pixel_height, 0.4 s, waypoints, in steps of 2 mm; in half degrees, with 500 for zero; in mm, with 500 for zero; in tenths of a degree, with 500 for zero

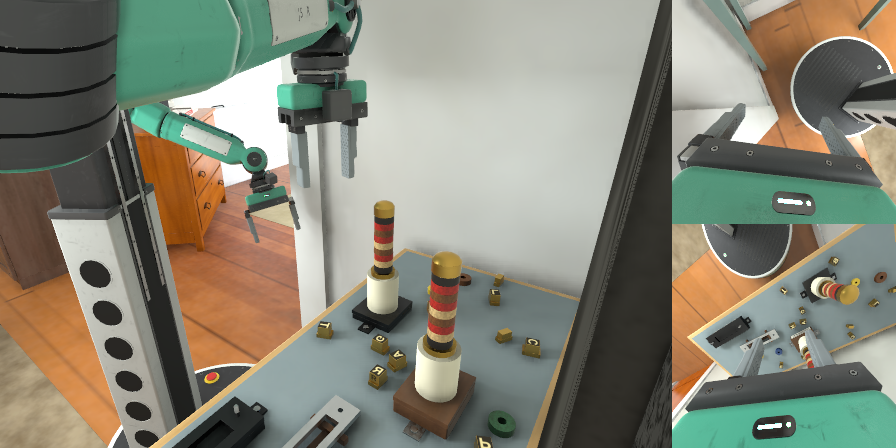R -19 163 545, 0 100 -1, 84 0 54, 62. L -181 476 1034, 26 92 -31, -92 14 -37, 110. Base. Camera 1254, -1 40 91, 100 3 0

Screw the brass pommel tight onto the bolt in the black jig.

R314171549500495500500 L276231389 B500500500
